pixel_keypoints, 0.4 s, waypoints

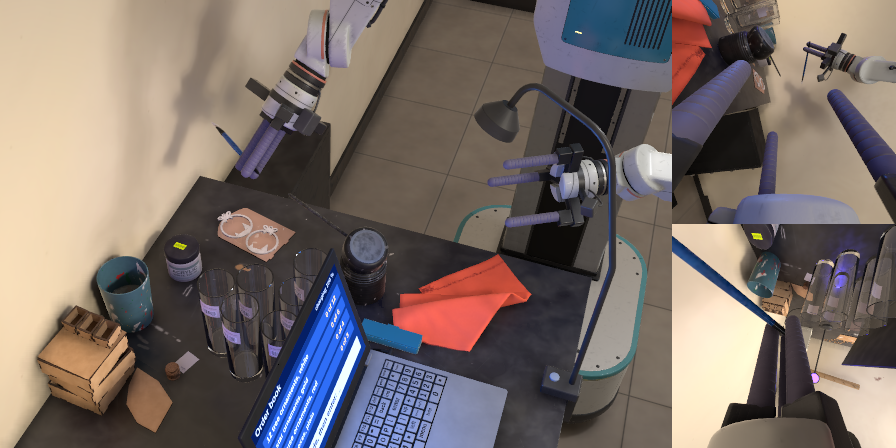R -141 -88 1416, -54 82 19, 71 33 62, 11. L 291 -59 1525, -98 13 -13, 0 -69 -72, 100. Camera 1964, 1 -70 -72

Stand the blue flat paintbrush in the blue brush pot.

R408322480352403464362416455 L732437500672409500662484500
